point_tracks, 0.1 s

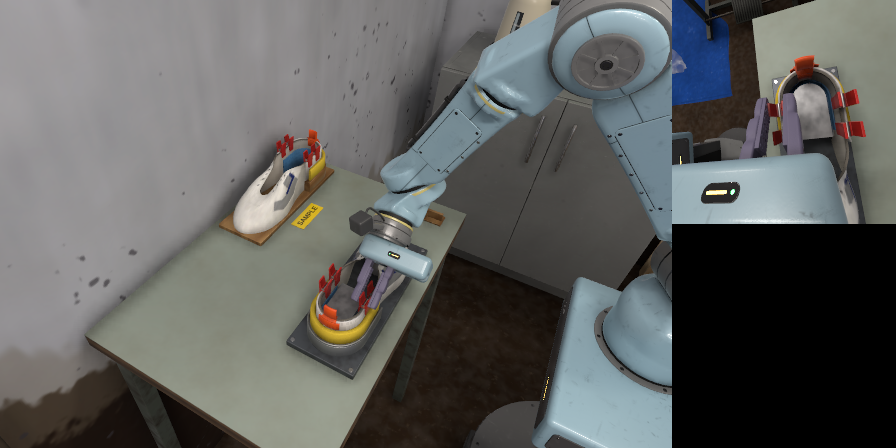R 38 104 682, -42 90 -13, -87 -36 33, 16. Camera 638, 5 -74 -67
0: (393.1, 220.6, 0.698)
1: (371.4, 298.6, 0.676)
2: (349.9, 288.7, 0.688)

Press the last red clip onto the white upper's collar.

0: (393.2, 220.6, 0.699)
1: (366.7, 296.3, 0.680)
2: (354.6, 290.8, 0.686)
